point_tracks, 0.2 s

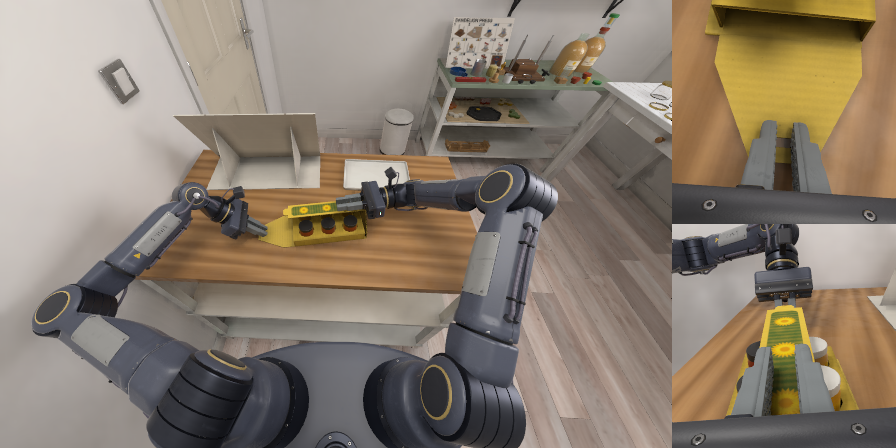R 13 -59 711, -99 15 -4, -14 -78 61, 16. L -232 21 760, 61 41 68, 14 79 -60, 11. Base. Head 0 52. Camera 629, 0 -61 -79
0: (379.3, 197.3, 0.716)
1: (340.4, 207.6, 0.700)
2: (338.5, 198.6, 0.722)
10: (226.8, 213.2, 0.679)
11: (261.5, 233.7, 0.751)
12: (261.9, 225.8, 0.769)
base: (0.000, 0.000, 0.000)
head: (0.001, 0.908)

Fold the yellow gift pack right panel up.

0: (379.2, 197.3, 0.716)
1: (340.3, 207.6, 0.700)
2: (338.5, 198.6, 0.722)
10: (227.8, 210.3, 0.671)
11: (261.4, 233.1, 0.743)
12: (261.9, 224.0, 0.765)
